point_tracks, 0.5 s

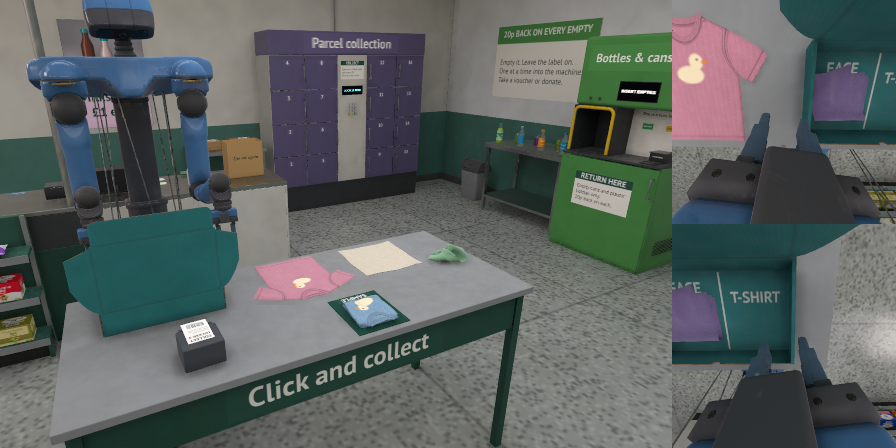R -797 130 1499, 9 98 19, -80 18 -57, 40. L -409 64 1672, 9 98 19, -96 14 -26, 40. Base. Camera 830, -1 -94 -34
0: (92.7, 226.9, 1.475)
1: (109.2, 259.4, 1.516)
2: (89.6, 263.6, 1.481)
10: (222.3, 208.7, 1.650)
11: (218.5, 241.2, 1.664)
12: (234.7, 238.9, 1.680)
base: (0.000, 0.000, 0.000)

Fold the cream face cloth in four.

0: (93.1, 226.7, 1.476)
1: (109.5, 259.3, 1.516)
2: (90.0, 263.4, 1.482)
10: (222.7, 208.8, 1.650)
11: (218.8, 241.2, 1.665)
12: (235.0, 238.9, 1.680)
base: (0.000, 0.039, 0.000)
